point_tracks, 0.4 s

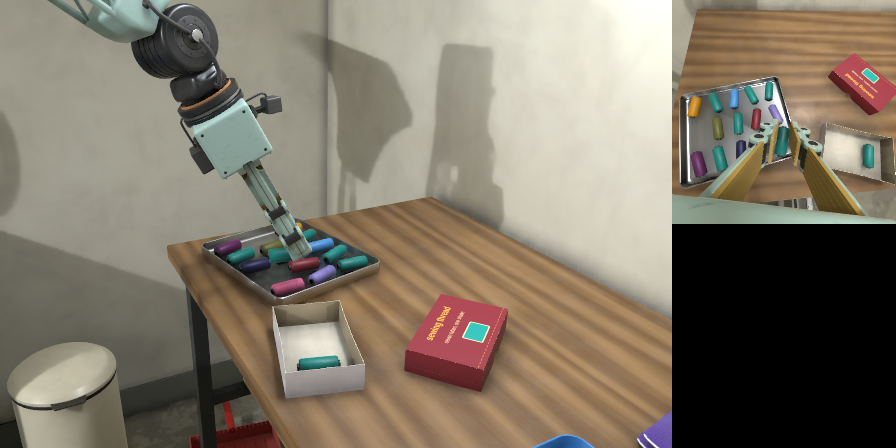R -66 26 946, 42 77 48, 29 38 -88, 21. Base. Camera 484, 1 -92 -38
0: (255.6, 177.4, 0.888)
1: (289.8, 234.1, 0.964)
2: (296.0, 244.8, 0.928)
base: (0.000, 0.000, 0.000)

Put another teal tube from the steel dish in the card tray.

0: (270.7, 199.6, 0.804)
1: (309.2, 261.8, 0.874)
2: (314.1, 274.0, 0.839)
